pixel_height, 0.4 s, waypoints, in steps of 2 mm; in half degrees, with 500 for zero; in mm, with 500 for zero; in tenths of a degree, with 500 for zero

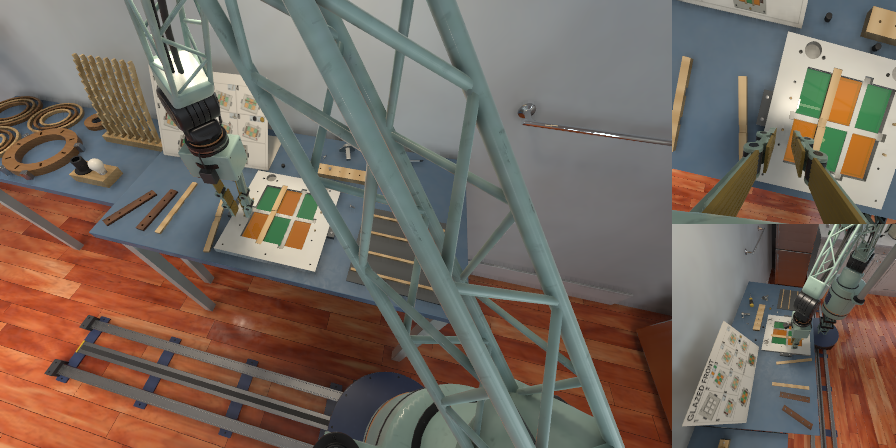R -286 650 504, 1 100 0, 99 -1 -14, 31. Base. Camera 1581, 0 82 57, 100 0 0

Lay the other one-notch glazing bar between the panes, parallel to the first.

R208215462500487501500 B500500500
